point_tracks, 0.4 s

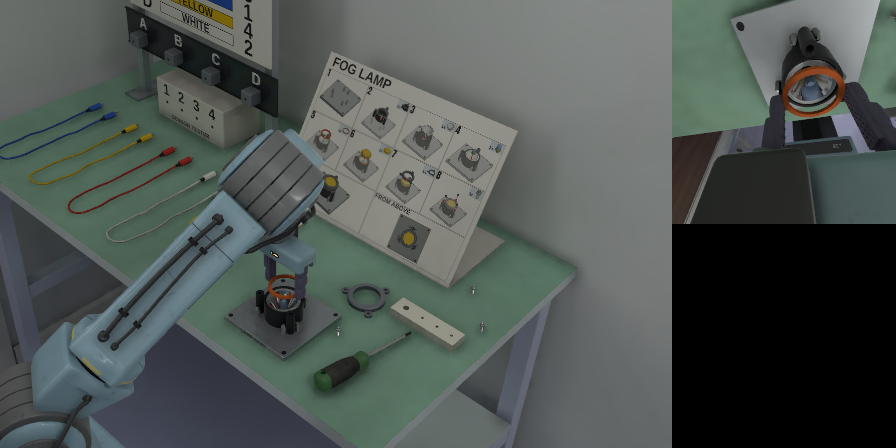R -104 83 1422, -5 80 60, 75 43 -51, 55. Base. Camera 1807, 5 -80 -60
0: (272.3, 215.0, 1.350)
1: (256.2, 263.1, 1.441)
2: (288.5, 283.9, 1.403)
base: (0.000, 0.000, 0.000)

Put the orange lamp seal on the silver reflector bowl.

0: (270.1, 218.1, 1.349)
1: (256.3, 267.5, 1.437)
2: (284.4, 285.6, 1.404)
